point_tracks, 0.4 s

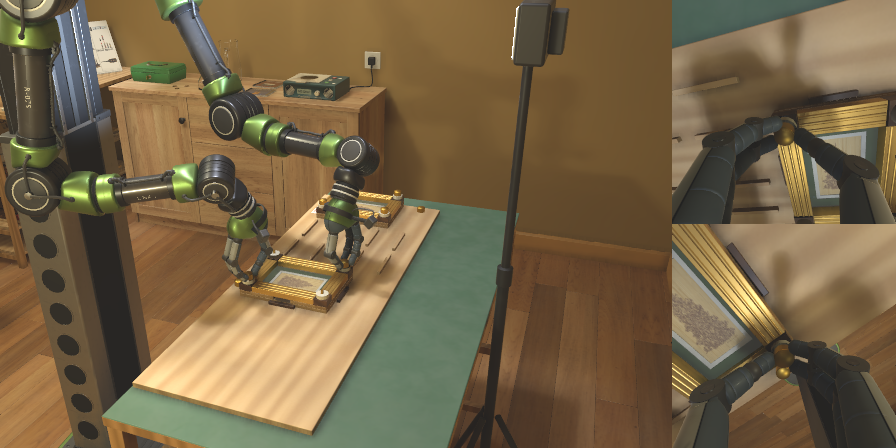R -191 103 1389, -5 92 39, -79 20 -58, 13, tips 0 -17 144, 12 13 146, -12 12 146. L 19 80 1433, 6 88 48, -61 41 -68, 12, tips 0 18 144, 12 -10 146, -12 -13 146. Camera 1572, -1 -90 -43
0: (246.7, 219.4, 1.343)
1: (253.2, 268.7, 1.399)
2: (240.1, 272.4, 1.380)
3: (0.000, -0.017, 0.144)
4: (0.012, 0.013, 0.146)
5: (-0.012, 0.012, 0.146)
10: (340.4, 211.4, 1.376)
11: (339.1, 262.1, 1.422)
12: (347.8, 255.6, 1.444)
13: (0.000, 0.018, 0.144)
14: (0.012, -0.010, 0.146)
15: (-0.012, -0.013, 0.146)

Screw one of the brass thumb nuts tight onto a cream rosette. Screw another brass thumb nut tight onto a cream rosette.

0: (245.7, 219.2, 1.342)
1: (254.0, 268.4, 1.398)
2: (238.9, 271.9, 1.381)
3: (0.000, -0.018, 0.144)
4: (0.012, 0.014, 0.146)
5: (-0.012, 0.014, 0.146)
10: (340.4, 210.7, 1.376)
11: (337.6, 261.9, 1.421)
12: (348.8, 255.3, 1.443)
13: (0.000, 0.020, 0.144)
14: (0.012, -0.012, 0.146)
15: (-0.012, -0.014, 0.146)
